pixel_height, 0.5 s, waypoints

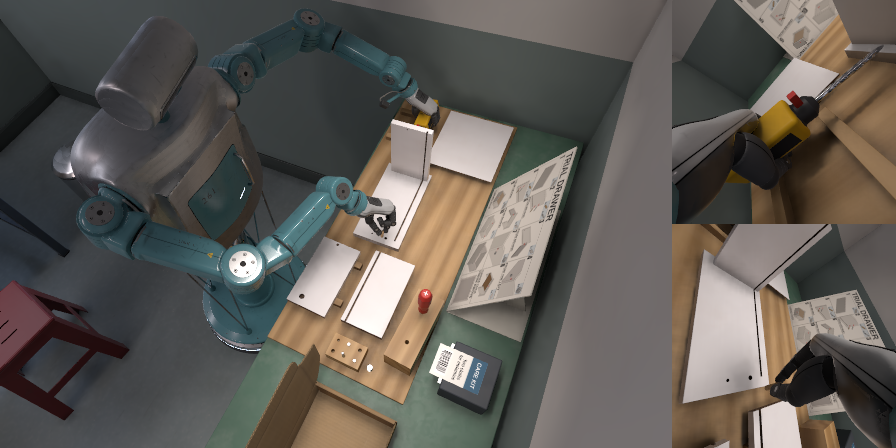R 10 1070 623, 7 97 -25, 95 1 31, 0, tips 15 38 124, 16 56 126, 6 44 69. L 171 1141 1054, 7 99 7, -91 4 41, 0, tips 20 -54 100, 21 -53 114, 5 -42 99. Base. Camera 1172, -9 85 52, 99 11 0

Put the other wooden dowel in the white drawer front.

R384229071500500499501t501506498i501494498m500500500 L424123033499500500500t505477478i499515491m501510487 B500500500
